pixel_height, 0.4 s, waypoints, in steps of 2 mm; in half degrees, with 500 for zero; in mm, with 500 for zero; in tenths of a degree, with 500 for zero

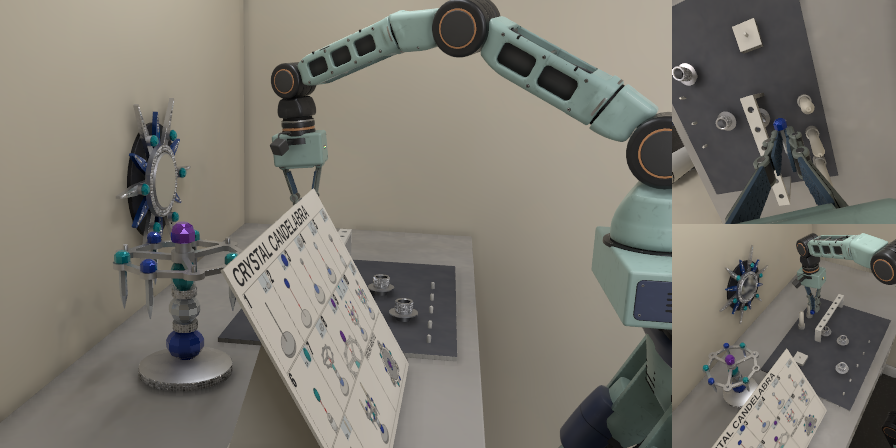R -48 343 1427, 10 99 -1, -98 10 16, 8. Base. Camera 1268, 1 23 97, 100 -2 0

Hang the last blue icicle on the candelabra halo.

R318232462501491502492 B500500500
